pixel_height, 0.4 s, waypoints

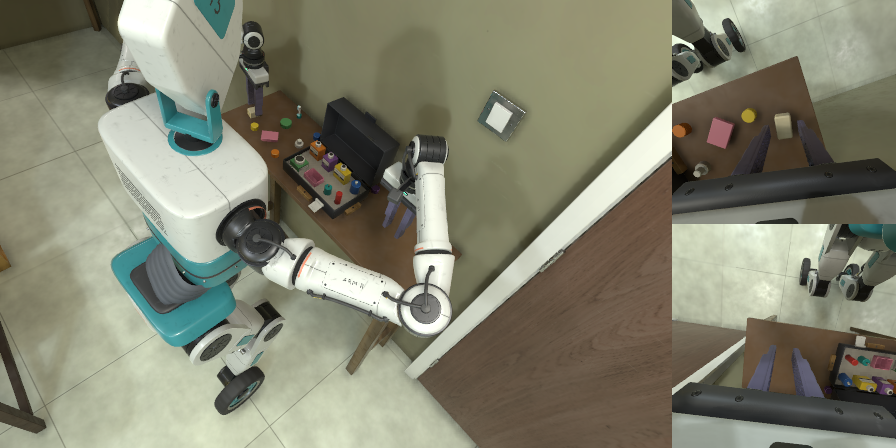R 252 783 561, 0 100 0, -67 0 74, 30. L -151 942 1142, 0 100 0, -50 0 86, 51. Base. Camera 980, 11 81 58, 99 -14 0

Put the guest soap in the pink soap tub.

R393226197500500500500 L254107032500500500460 B500500500
